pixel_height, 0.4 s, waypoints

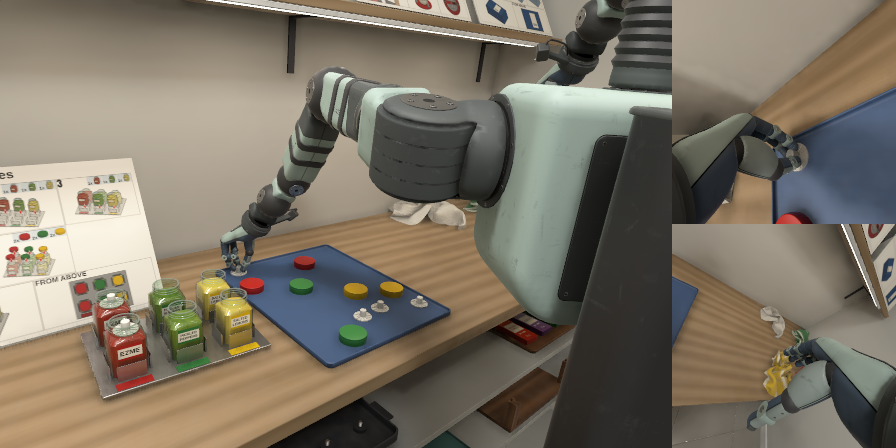R 398 89 908, 0 100 0, -4 0 100, 81, tips 13 -10 103, 18 89 104, 3 90 105, -11 90 102. L -189 462 983, 1 100 -1, 91 -1 -42, 5, tips 13 -29 104, 21 -46 106, 5 -48 105, -9 -34 52. Base. Camera 485, 2 33 94, 100 -7 0

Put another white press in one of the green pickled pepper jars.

R540123396 L235253062500500500495t501490497i499505499m500504498r500499497 B500500500
